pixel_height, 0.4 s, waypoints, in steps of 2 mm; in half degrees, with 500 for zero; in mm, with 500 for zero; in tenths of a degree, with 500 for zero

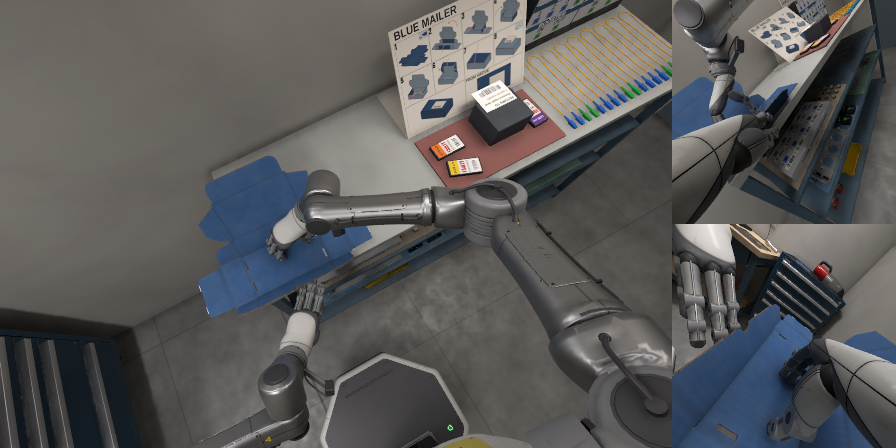R -168 887 281, -1 100 0, -89 0 -45, 60, tips 12 13 134, 25 89 135, 7 88 135, -11 89 131. L -119 902 75, 1 100 10, -12 10 -99, 39, tips 30 -105 101, 29 -155 104, 6 -164 113, -17 -151 112. Base. Camera 1786, -6 93 36, 100 7 0

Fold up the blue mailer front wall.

R297248446499500500501t500501499i500499500m500502501r500500500 L306312447501499500502t500500500m497497495r497492487 B500500500
